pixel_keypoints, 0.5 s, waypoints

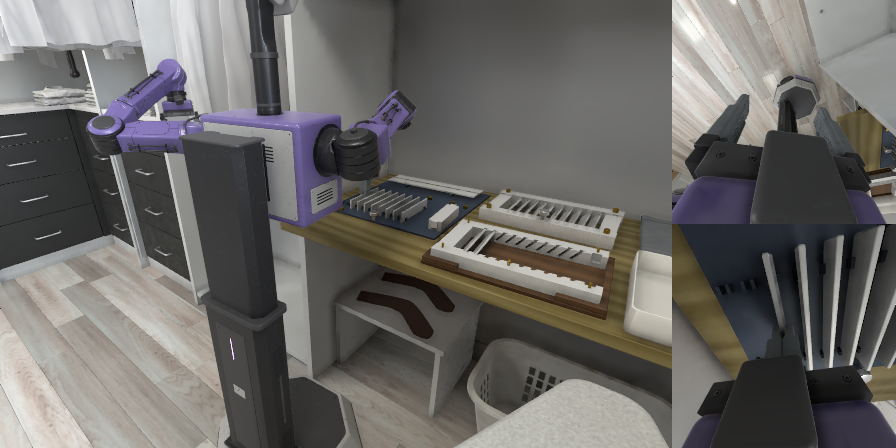R 115 -120 1470, 2 92 40, 77 24 -59, 5. L -547 -314 1335, 2 92 40, 96 -13 24, 94. Base. Camera 528, -2 -92 -40

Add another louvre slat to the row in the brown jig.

R529396488527441486530442491 L341316500 B500500500
